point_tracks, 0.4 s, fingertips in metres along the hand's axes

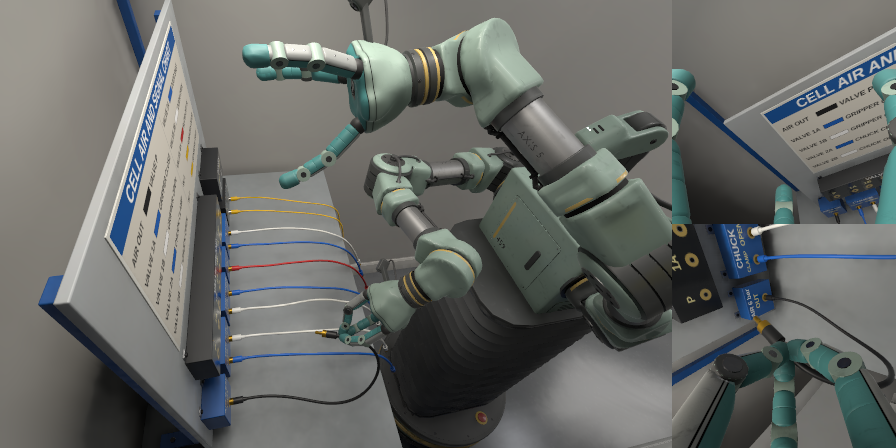R 19 206 657, -71 57 42, 65 75 9, 0, tips 0 -2 147, 6 6 147, -6 4 148. L -68 -128 374, -97 22 -7, -21 -73 65, 142, tips 0 82 147, 71 -41 147, -71 -41 147. Base. Camera 1732, 8 -67 -74
0: (394.2, 300.9, 0.607)
1: (341.6, 326.8, 0.656)
2: (348.4, 334.4, 0.658)
3 thumb: (0.000, -0.002, 0.147)
4 index: (0.006, 0.006, 0.147)
5 middle: (-0.006, 0.004, 0.148)
10: (378.6, 84.6, 0.382)
11: (266.2, 72.1, 0.426)
12: (280.1, 150.1, 0.322)
13 thumb: (0.000, 0.082, 0.147)
14 index: (0.071, -0.041, 0.147)
15 middle: (-0.071, -0.041, 0.147)
base: (0.000, 0.000, 0.000)

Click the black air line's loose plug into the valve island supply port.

0: (360.8, 304.1, 0.609)
1: (294.5, 318.7, 0.633)
2: (322.8, 342.3, 0.668)
3 thumb: (0.000, 0.035, 0.113)
4 index: (-0.035, -0.020, 0.097)
5 middle: (0.037, -0.022, 0.095)
10: (377.8, 85.0, 0.383)
11: (265.6, 72.6, 0.427)
12: (279.3, 150.4, 0.322)
